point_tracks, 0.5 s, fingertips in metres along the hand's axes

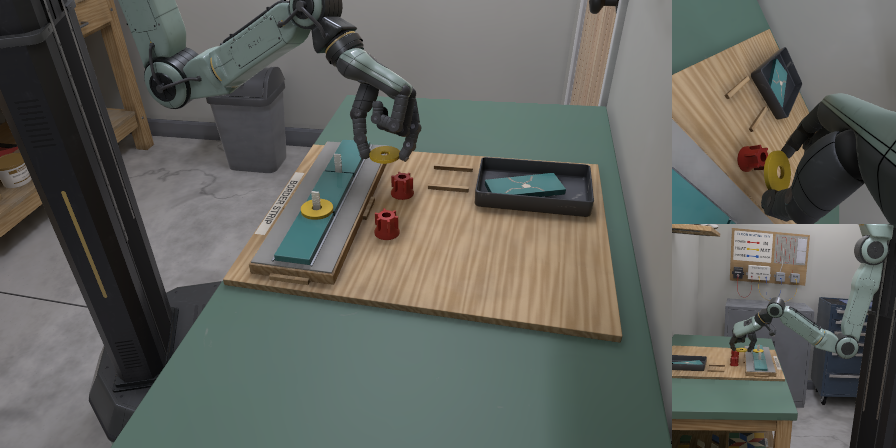R 82 -124 973, -4 99 14, 96 7 -27, 28, tips 20 23 149, 20 89 150, 8 52 80, -14 49 72. Camera 555, -7 -82 -57
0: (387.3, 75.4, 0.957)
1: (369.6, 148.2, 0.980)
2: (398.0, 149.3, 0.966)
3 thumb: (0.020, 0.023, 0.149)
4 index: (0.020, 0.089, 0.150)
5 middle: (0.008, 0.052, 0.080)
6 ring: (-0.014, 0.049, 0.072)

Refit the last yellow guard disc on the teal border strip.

0: (340.0, 71.0, 0.977)
1: (327.5, 142.5, 0.998)
2: (346.4, 143.3, 0.989)
3 thumb: (0.020, 0.033, 0.147)
4 index: (0.021, 0.080, 0.149)
5 middle: (0.008, 0.054, 0.076)
6 ring: (-0.014, 0.051, 0.068)
